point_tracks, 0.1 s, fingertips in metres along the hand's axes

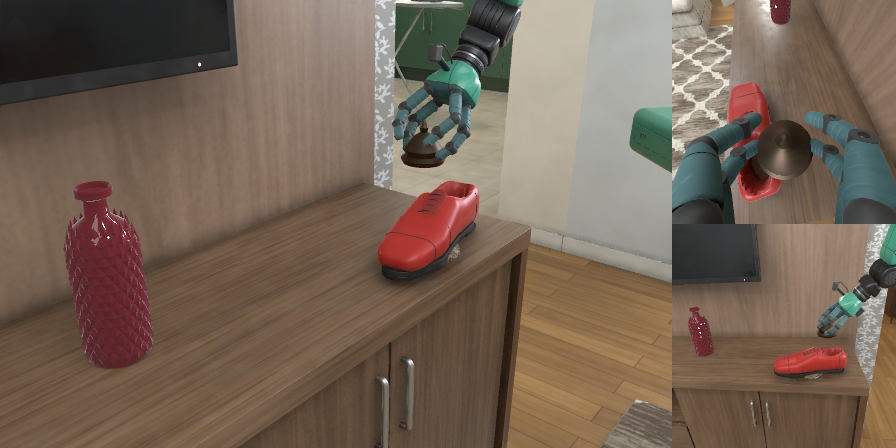R 140 -136 1074, -52 84 -14, -65 -28 70, 48, tips 18 -32 146, 18 32 146, -18 36 147, -18 -36 147. Camera 1231, -2 -92 -39
0: (454.7, 82.3, 1.091)
1: (434.7, 145.2, 1.051)
2: (404.4, 137.3, 1.098)
3 thumb: (0.018, -0.032, 0.146)
4 index: (0.018, 0.032, 0.146)
5 middle: (-0.018, 0.036, 0.147)
6 ring: (-0.018, -0.036, 0.147)

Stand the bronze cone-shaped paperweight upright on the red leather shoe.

0: (460.3, 83.3, 1.089)
1: (440.7, 146.4, 1.049)
2: (409.8, 138.4, 1.097)
5 middle: (-0.018, 0.012, 0.141)
6 ring: (-0.018, -0.011, 0.141)
